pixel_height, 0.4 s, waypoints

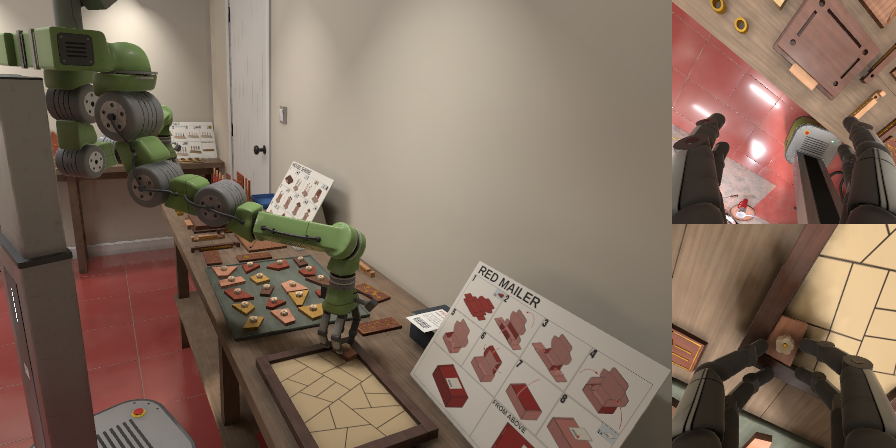R 33 603 966, 0 100 0, -50 0 -86, 33, tips 18 -24 146, 18 25 146, -18 20 146, -18 -20 146. L -671 433 1843, 0 100 0, 90 0 -43, 126, tips 18 74 147, 18 -74 147, -18 -74 147, -18 74 147. Base. Camera 640, 1 30 95, 100 -4 0

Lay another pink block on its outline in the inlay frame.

R338340039500500500495t500502500i500497500m500501501r500499501 L165179207501501499500 B500500500
